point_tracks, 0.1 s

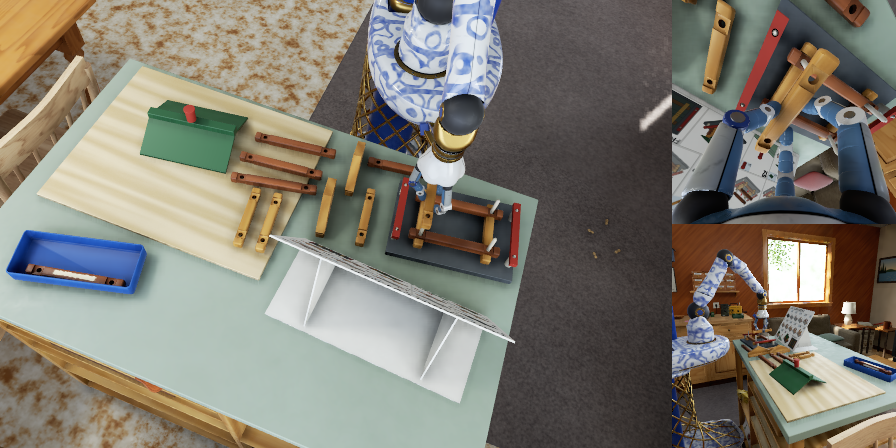R 197 -59 1099, -6 51 86, 98 21 -6, 31, tips 0 -12 148, 23 18 147, -23 17 147. Base. Camera 1022, 7 -50 -86
0: (442.3, 159.8, 0.996)
1: (417.0, 192.4, 1.100)
2: (440.8, 197.3, 1.097)
3: (0.000, -0.012, 0.148)
4: (0.023, 0.018, 0.147)
5: (-0.023, 0.017, 0.147)
base: (0.000, 0.000, 0.000)

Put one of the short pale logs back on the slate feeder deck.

0: (441.2, 162.0, 1.002)
1: (419.9, 195.0, 1.106)
2: (436.6, 198.4, 1.103)
3: (0.000, 0.012, 0.134)
4: (0.020, 0.002, 0.143)
5: (-0.021, 0.002, 0.143)
